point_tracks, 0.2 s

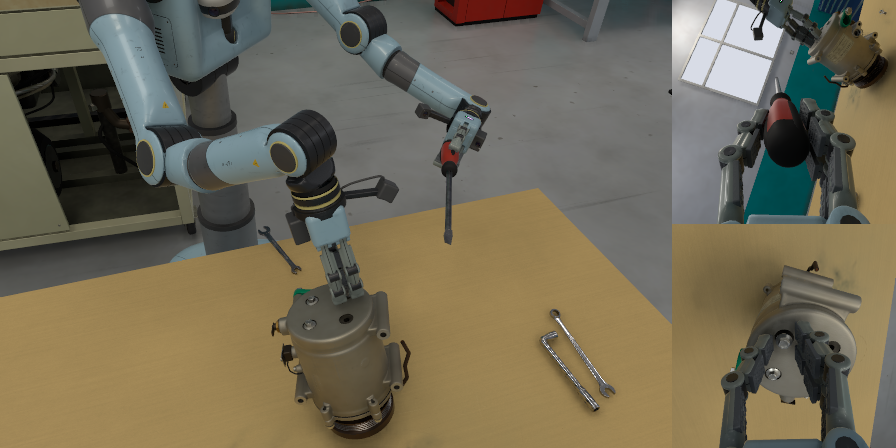R 12 92 794, 23 83 51, 26 45 -85, 22. L 211 -125 1020, -36 49 -79, -29 75 60, 30. Camera 824, 1 -76 -65
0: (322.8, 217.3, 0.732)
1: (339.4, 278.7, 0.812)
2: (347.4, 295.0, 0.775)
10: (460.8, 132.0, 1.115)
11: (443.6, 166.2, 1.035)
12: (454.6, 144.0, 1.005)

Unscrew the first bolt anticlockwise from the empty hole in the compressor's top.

0: (323.3, 217.0, 0.732)
1: (342.9, 277.8, 0.811)
2: (344.2, 295.9, 0.775)
10: (460.7, 131.8, 1.115)
11: (446.7, 159.6, 1.026)
12: (451.3, 150.2, 1.014)
